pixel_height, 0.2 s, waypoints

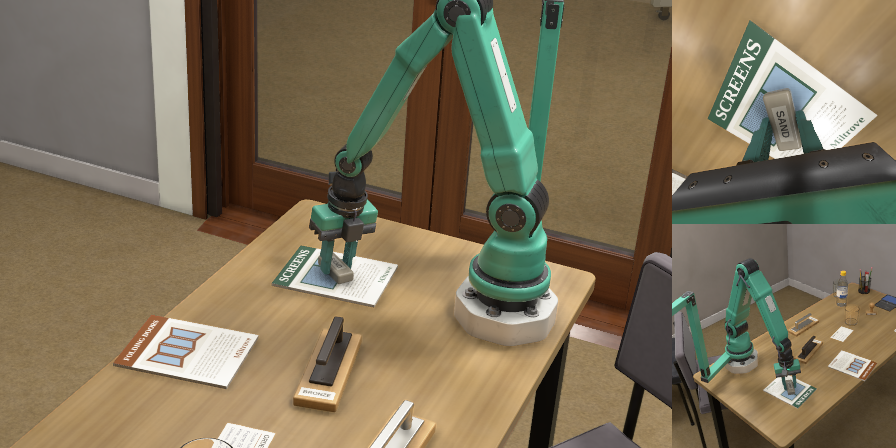R 30 1043 1748, -11 99 4, 88 7 46, 33. Camera 1070, 1 48 88, 100 -3 0

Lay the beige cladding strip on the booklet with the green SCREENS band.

R335265024500500500495
